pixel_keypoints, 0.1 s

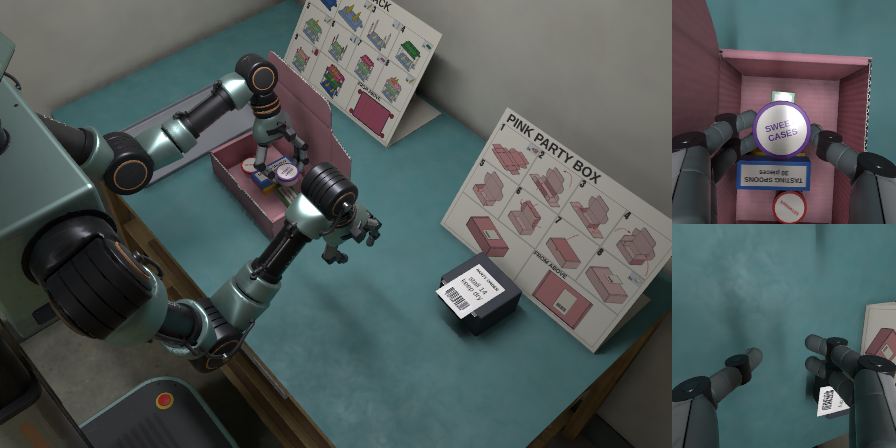R 35 43 1319, 19 41 89, 74 -65 14, 40, tips 0 -29 145, 12 28 146, -12 28 146. L -111 -115 1529, 20 79 57, -80 47 -37, 42, tips 0 29 145, 12 -32 147, -12 -29 145. Base. Camera 1231, 0 -62 -79

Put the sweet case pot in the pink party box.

R505494500505550500530515500t500500500i500500500m500500500 L436364517441441518458427514t500490498i500514497m500503500 B500500500
